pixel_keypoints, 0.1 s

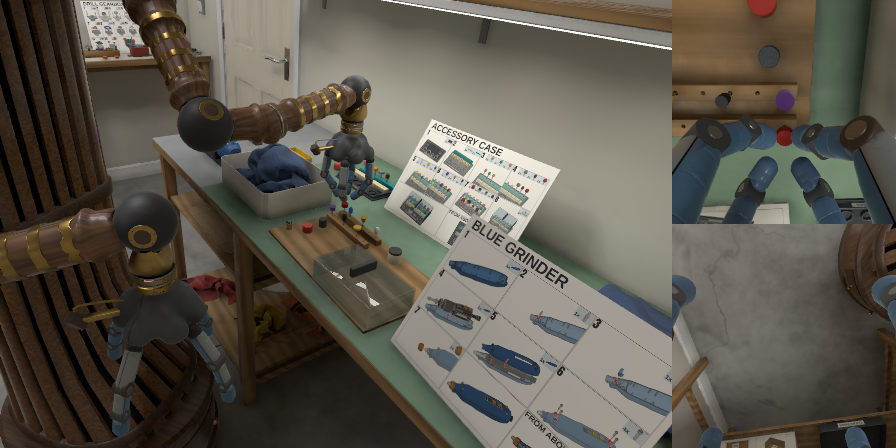R -274 241 762, -7 86 50, 34 -45 83, 195, tips 0 -110 179, 109 0 179, 0 109 179, -109 0 179. L 28 -88 1312, -7 87 50, -97 -17 15, 26, tips 0 23 178, 23 0 178, 0 -22 179, -23 0 179. Base. Camera 663, 7 -86 -50

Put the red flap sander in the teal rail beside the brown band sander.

R325634500287795500370655500 L512396502t500500500i500500500m500500500r500500500 B500500500
